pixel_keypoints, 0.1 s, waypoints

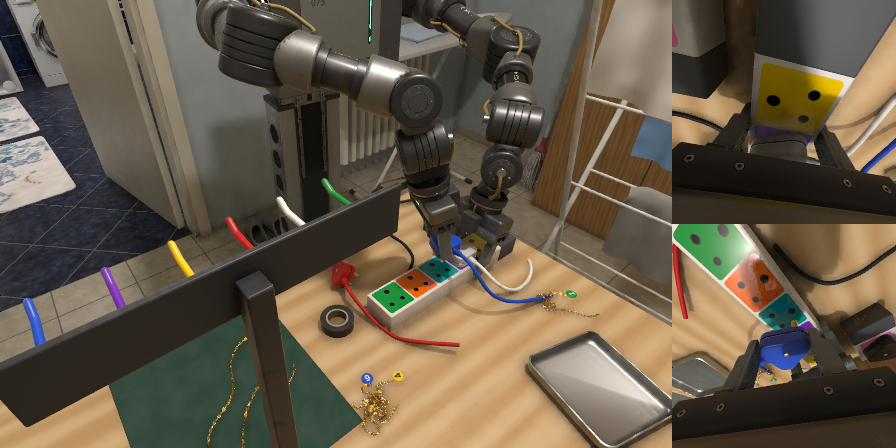R 190 33 779, 27 73 62, -20 -59 78, 57. L 265 73 873, -19 86 47, 59 48 -65, 68. Camera 618, -2 -79 -61

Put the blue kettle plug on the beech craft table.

R592448497608541502594506493 L646475500641566504612537497
